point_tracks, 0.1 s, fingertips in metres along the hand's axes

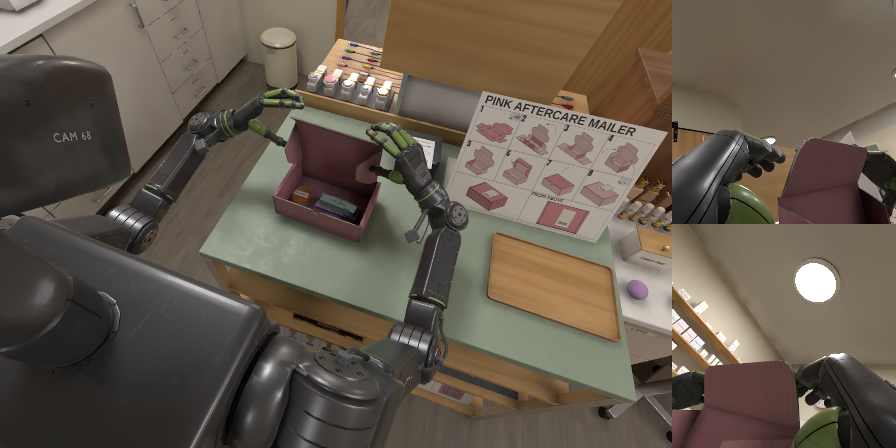R 84 -162 727, -72 -48 50, -11 -63 -77, 89, tips 16 -6 125, 20 98 127, 4 99 125, -12 96 122, -28 96 106. L -102 -230 760, 93 32 19, -37 67 64, 93, tips 15 7 124, 21 -101 126, 4 -101 125, -12 -101 121, -28 -100 105. Base. Camera 1580, 5 -55 -83
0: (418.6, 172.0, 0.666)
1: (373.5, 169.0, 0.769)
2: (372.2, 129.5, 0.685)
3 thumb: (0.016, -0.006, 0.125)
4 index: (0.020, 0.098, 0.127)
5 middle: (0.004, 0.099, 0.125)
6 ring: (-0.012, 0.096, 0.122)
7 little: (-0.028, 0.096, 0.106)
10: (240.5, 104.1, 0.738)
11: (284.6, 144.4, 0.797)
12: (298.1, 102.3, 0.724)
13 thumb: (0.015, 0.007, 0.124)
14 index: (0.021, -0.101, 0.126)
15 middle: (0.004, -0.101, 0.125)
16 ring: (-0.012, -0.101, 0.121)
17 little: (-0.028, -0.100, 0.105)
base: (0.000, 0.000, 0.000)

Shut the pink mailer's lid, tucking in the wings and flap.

0: (413.0, 165.9, 0.675)
1: (367.9, 162.9, 0.771)
2: (366.0, 127.5, 0.696)
3 thumb: (0.015, 0.000, 0.127)
4 index: (0.020, 0.093, 0.127)
5 middle: (0.004, 0.095, 0.125)
6 ring: (-0.012, 0.093, 0.122)
7 little: (-0.027, 0.095, 0.107)
10: (233.6, 103.2, 0.737)
11: (278.9, 142.3, 0.798)
12: (291.4, 99.9, 0.726)
13 thumb: (0.015, 0.006, 0.124)
17 little: (-0.028, -0.101, 0.105)
